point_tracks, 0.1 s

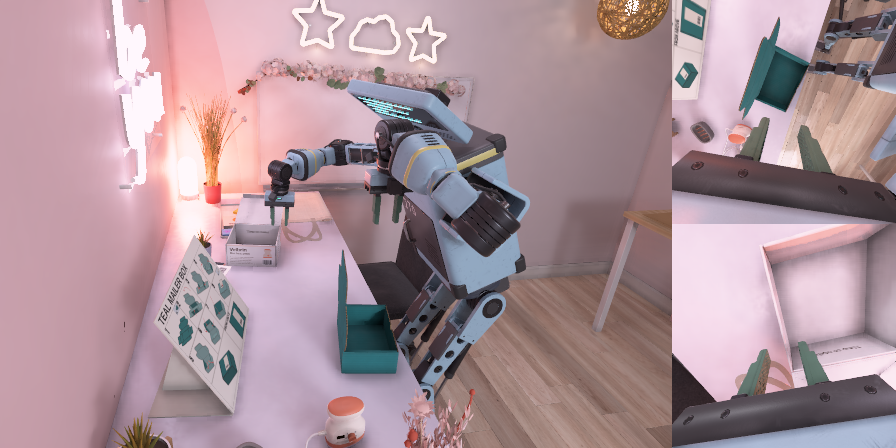R -220 -7 1755, -6 91 40, -100 -4 -5, 40. L 123 -15 1115, -5 91 40, 97 -6 25, 40. Base. Camera 839, 5 -91 -40
0: (278.9, 192.1, 1.707)
1: (286.3, 221.4, 1.756)
2: (270.8, 220.8, 1.753)
10: (389.5, 170.4, 1.067)
11: (396.3, 216.4, 1.122)
12: (373.3, 217.7, 1.108)
base: (0.000, 0.000, 0.000)

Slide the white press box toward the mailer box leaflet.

0: (278.9, 192.6, 1.708)
1: (285.3, 221.9, 1.757)
2: (271.9, 221.3, 1.754)
10: (389.4, 170.6, 1.066)
11: (396.1, 216.5, 1.122)
12: (373.1, 217.8, 1.107)
